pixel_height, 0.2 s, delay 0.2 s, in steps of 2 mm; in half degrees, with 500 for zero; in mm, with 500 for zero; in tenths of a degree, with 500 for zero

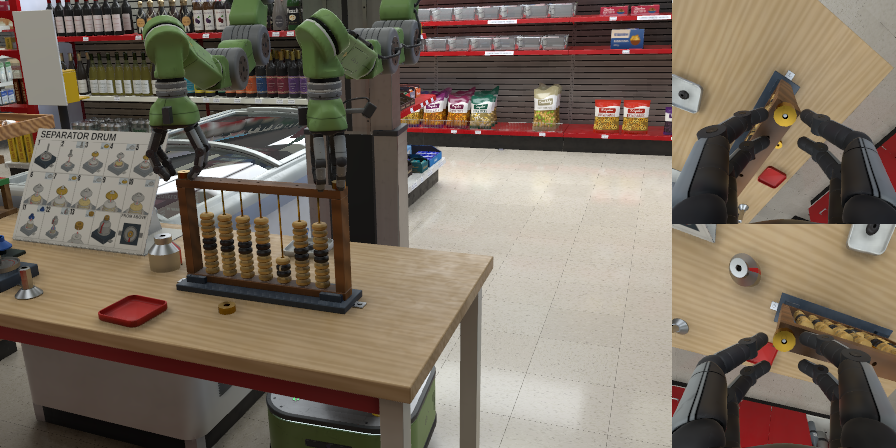R -323 324 1393, 0 100 0, 100 0 -8, 34, tips 19 -25 147, 18 25 147, -18 25 147, -18 -25 147. L -28 324 1270, -1 100 0, 13 0 -99, 35, tips 18 25 147, 18 -25 147, -18 -25 146, -18 25 146. Base. Camera 1372, -1 31 95, 100 5 0

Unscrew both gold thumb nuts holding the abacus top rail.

R174170524500612500501i500500500m500500500r500500499 L332177524500612500499t500500500i500501500m500500500r500500500 B500500500
